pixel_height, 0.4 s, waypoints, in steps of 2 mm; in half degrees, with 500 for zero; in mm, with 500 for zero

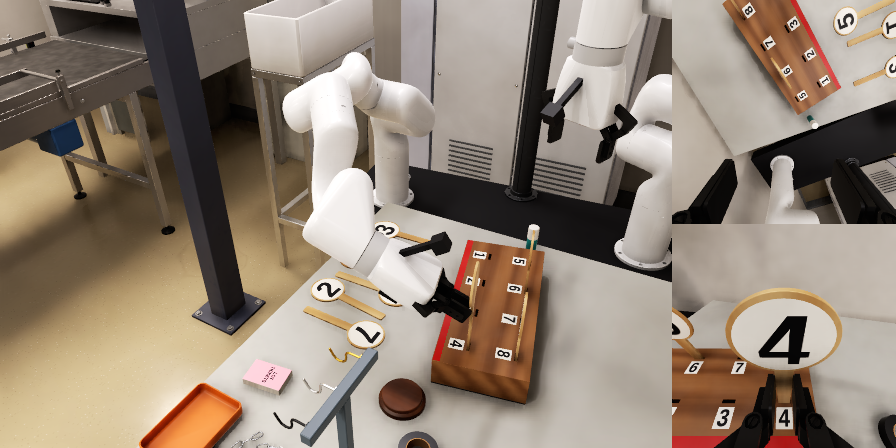R 159 659 709, 83 46 -31, -35 0 -94, 17. L 391 470 892, -2 100 0, -58 -1 81, 89. Camera 1628, -4 56 82, 100 6 0

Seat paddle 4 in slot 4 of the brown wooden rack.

R454311476500500500483 L578143579
